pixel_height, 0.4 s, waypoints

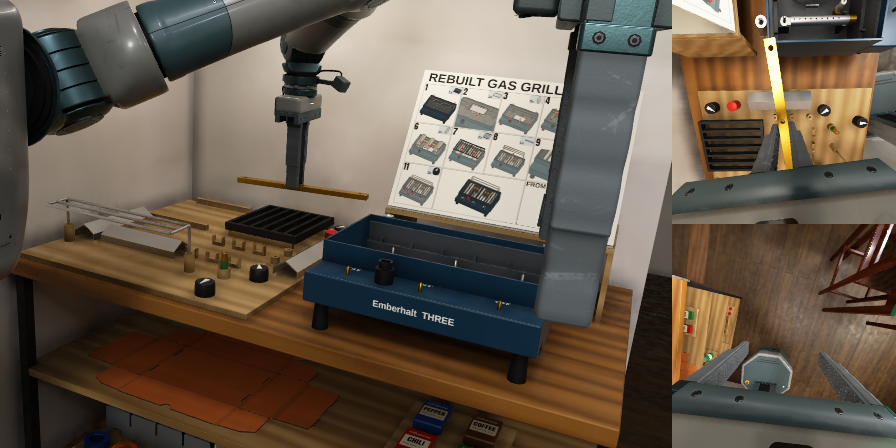R 133 107 350, 0 100 0, -30 0 -96, 128. L -58 286 1293, 0 100 1, -30 1 -95, 17. Base. Camera 468, 2 27 96, 100 -8 0

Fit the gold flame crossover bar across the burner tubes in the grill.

R562252361500500500500 L368194183499507500483 B500500500
